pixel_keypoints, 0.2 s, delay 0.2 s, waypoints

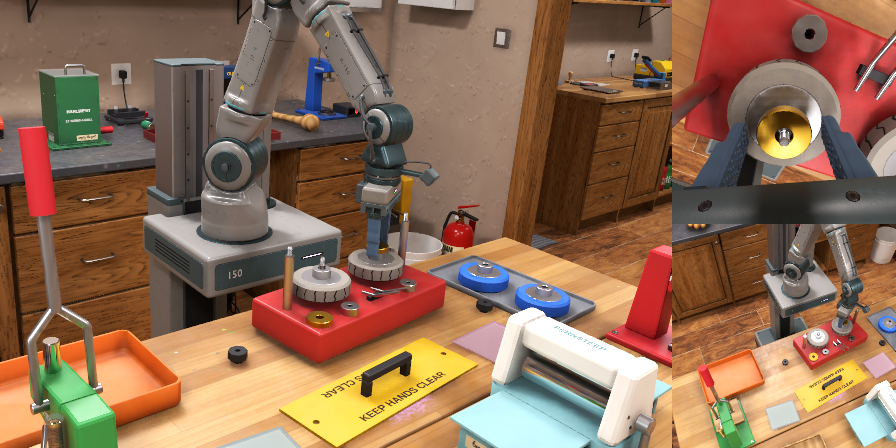R 77 37 1332, -6 94 33, -31 29 -90, 60. Base. Camera 599, 7 -94 -33

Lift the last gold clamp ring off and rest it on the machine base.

R546435500543523487538533514 B500500500
